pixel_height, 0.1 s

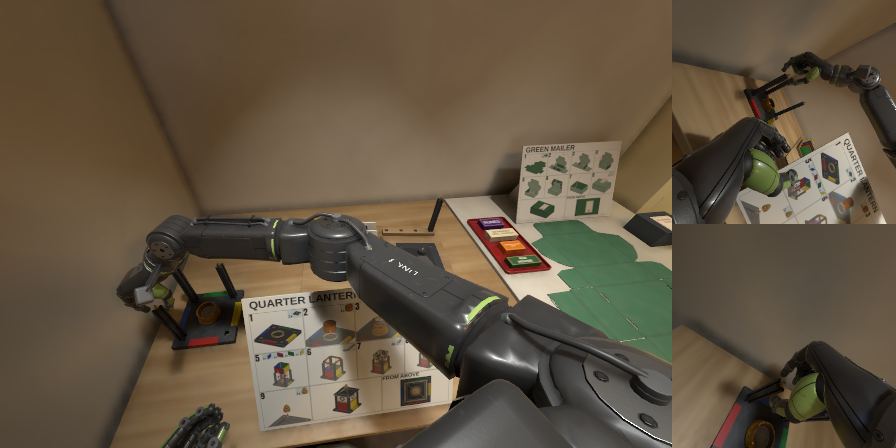R -396 510 295, -3 100 0, -100 -3 -9, 19, tips 15 23 124, 15 71 126, 7 44 74, -10 40 65, -21 39 59. L -202 529 95, 62 -8 78, 74 -26 -61, 26, tips 15 -27 124, 21 -67 125, 4 -67 126, -12 -68 122, -27 -70 109. Base. Camera 680, 0 66 75, 100 0 0

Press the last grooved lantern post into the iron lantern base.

R150298203500501500500t500500500i500500500m499500500r500501500l501500499 L214421151500500500499t500500500i500500500m500500500r500501500l500500500 B500500500
